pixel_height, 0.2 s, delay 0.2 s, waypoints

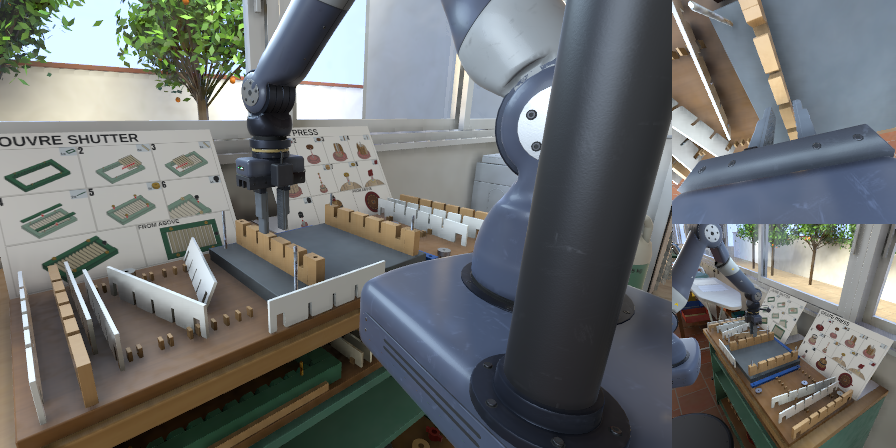R -110 200 648, 0 100 0, 76 0 65, 28. Base. Camera 317, 0 29 96, 100 -2 0

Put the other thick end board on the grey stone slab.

R273243080500500500500 B500500500
